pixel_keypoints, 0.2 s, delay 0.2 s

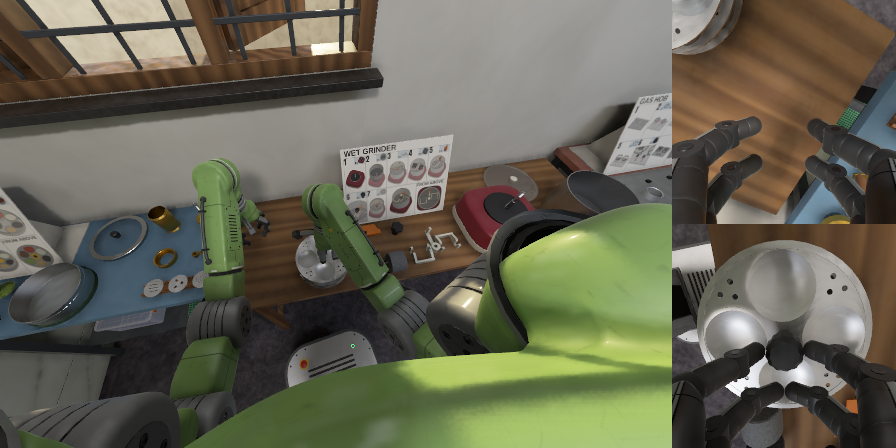R -27 84 712, 1 53 85, -16 -84 52, 31, tips 18 -23 146, 18 24 147, -18 8 142, -18 -8 142. L -263 32 711, 0 53 85, -80 51 -31, 37, tips 18 26 146, 18 -27 147, -18 -27 147, -18 27 147. Base. Camera 782, 0 -53 -85

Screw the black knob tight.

R486504511496538518479526501t500495501i500504499m500518504r500482504 L403481500408522498426506502t500500500i500500500m500500500r500499500 B500500500
